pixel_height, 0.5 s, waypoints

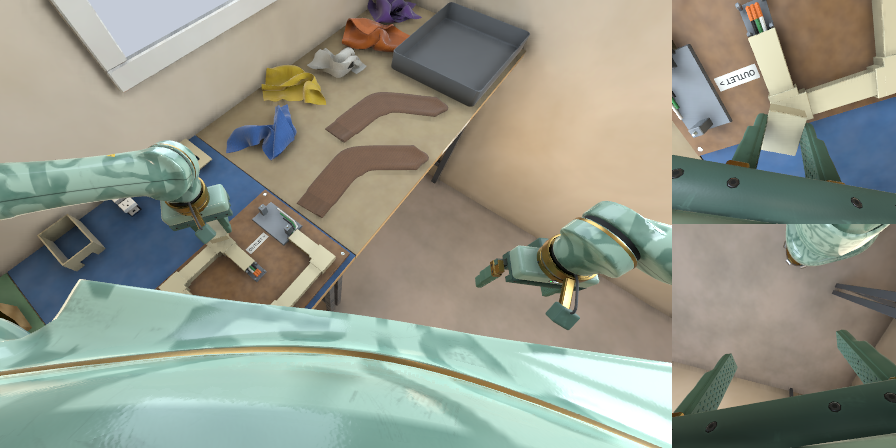R 330 531 141, 0 100 -1, -99 0 14, 110. L -259 567 272, -1 100 0, -95 -1 -32, 37. Base. Camera 645, 0 89 45, 100 0 0

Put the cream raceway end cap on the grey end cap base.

R513284114 L243259065500439500490 B500500500
